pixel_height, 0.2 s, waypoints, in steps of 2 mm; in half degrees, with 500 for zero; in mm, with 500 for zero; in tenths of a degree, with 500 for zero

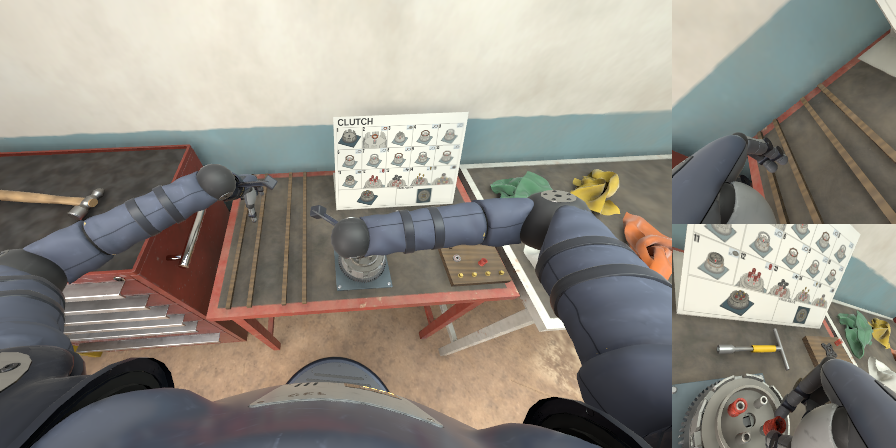R 85 554 313, 1 100 -1, 65 0 76, 5, tips 15 33 124, 16 59 125, 7 46 63, -10 43 56, -22 41 51. L -234 547 458, 0 100 0, 6 0 -100, 84, tips 15 3 125, 24 -97 126, 6 -97 125, -10 -40 66, -22 -39 60. Base. Camera 1475, 0 82 58, 100 0 0

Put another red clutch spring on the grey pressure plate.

R360250458500500500495t501512497i501488496m500499501r500500500l500500500 L255203464500500500499t500499500i500501500m500500500r500500500l500500500 B500500500
